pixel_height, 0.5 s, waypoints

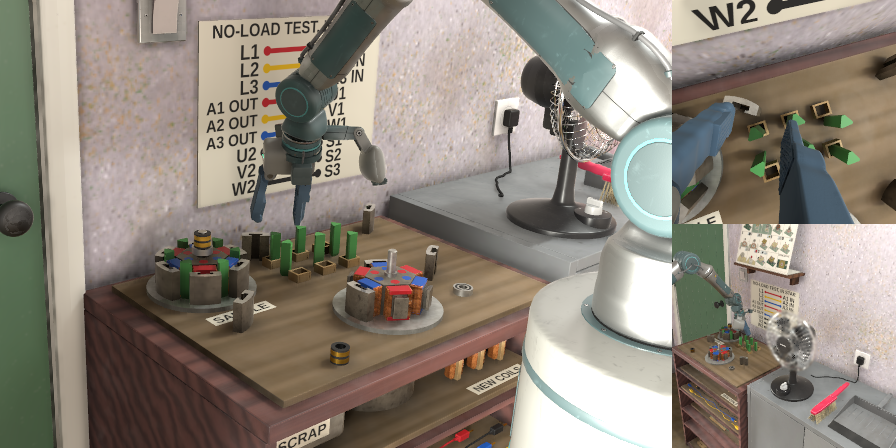R -43 501 1436, -6 94 35, 99 0 16, 54. Camera 604, 2 34 94, 100 -6 0

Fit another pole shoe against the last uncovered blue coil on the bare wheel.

R270214093510501502500
